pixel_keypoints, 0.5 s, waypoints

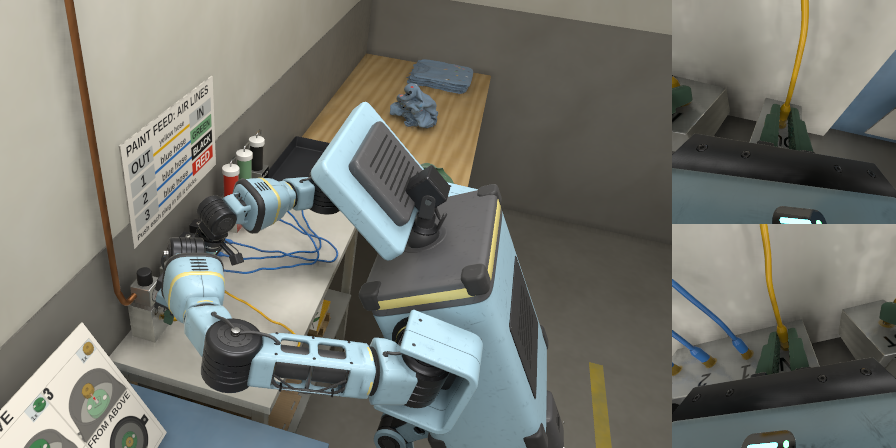R -345 136 1496, -35 75 57, -27 50 -82, 13. L -378 210 1382, -32 71 63, -28 56 -78, 13. Base. Camera 1059, 8 -82 -57

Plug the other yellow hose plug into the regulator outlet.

R373531504359576499355583506 L344589503328639506332631499 B501500500
